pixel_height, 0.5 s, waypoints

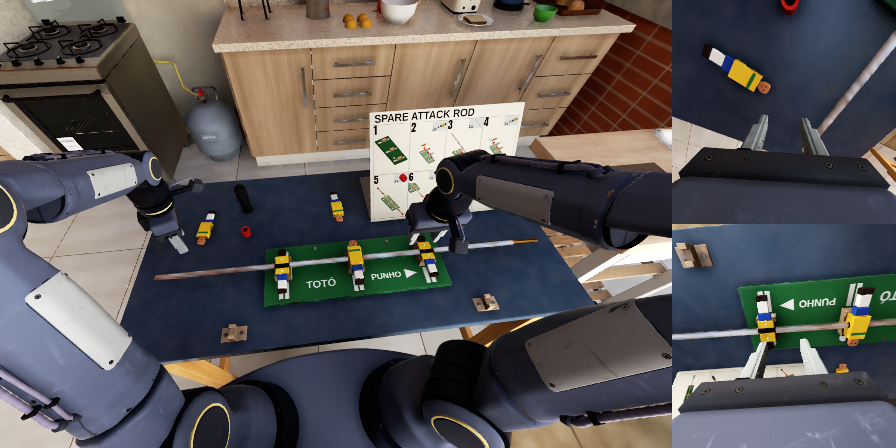R 200 519 350, -2 99 14, -99 0 -13, 46. L -386 565 373, -6 100 -4, 48 -1 -88, 46. Base. Camera 638, 0 80 60, 100 0 0

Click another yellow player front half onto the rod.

R468235141508501500500 L194228042506397496500 B500500500
